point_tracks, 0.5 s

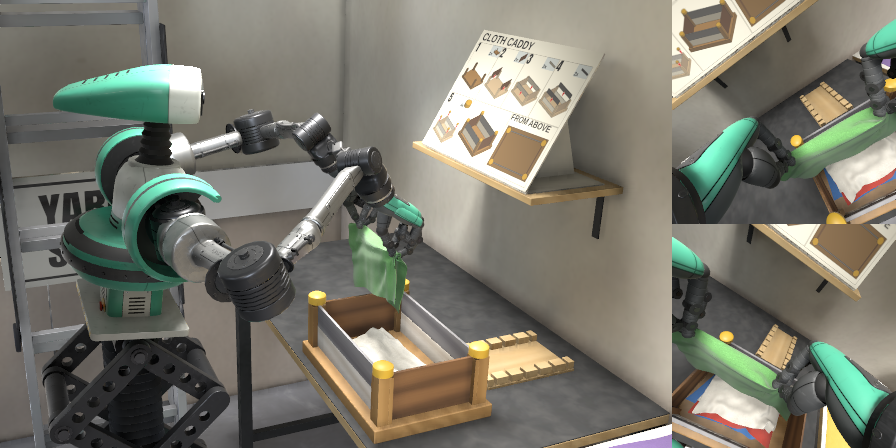R 113 52 1545, -10 90 43, 92 -8 38, 0, tips 11 42 120, 23 43 123, 5 56 121, -10 43 56, -22 42 51. L 53 -2 1686, 0 98 22, -92 8 -37, 0, tips 11 -46 120, 22 -42 122, 6 -60 123, -10 -44 56, -22 -42 51. Base. Camera 1660, 2 -94 -34
0: (401.6, 193.2, 1.494)
1: (388.5, 250.3, 1.541)
2: (397.8, 249.4, 1.549)
3: (0.011, 0.042, 0.120)
4: (0.023, 0.043, 0.123)
5: (0.005, 0.056, 0.121)
6: (-0.010, 0.043, 0.056)
7: (-0.022, 0.042, 0.051)
10: (360.4, 165.8, 1.660)
11: (355.6, 222.5, 1.682)
12: (364.3, 221.8, 1.689)
13: (0.011, -0.046, 0.120)
14: (0.022, -0.042, 0.122)
15: (0.006, -0.060, 0.123)
16: (-0.010, -0.044, 0.056)
17: (-0.022, -0.042, 0.051)
base: (0.000, 0.000, 0.000)

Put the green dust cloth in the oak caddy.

0: (407.2, 203.5, 1.446)
1: (394.4, 262.2, 1.494)
2: (404.0, 261.0, 1.502)
3: (0.019, 0.066, 0.107)
4: (0.016, 0.028, 0.115)
5: (0.005, 0.048, 0.117)
6: (-0.011, 0.044, 0.055)
7: (-0.021, 0.041, 0.051)
10: (364.4, 174.3, 1.612)
11: (360.5, 232.6, 1.635)
12: (369.3, 231.5, 1.643)
13: (0.016, -0.050, 0.118)
14: (0.021, -0.038, 0.121)
15: (0.006, -0.058, 0.122)
17: (-0.021, -0.042, 0.051)
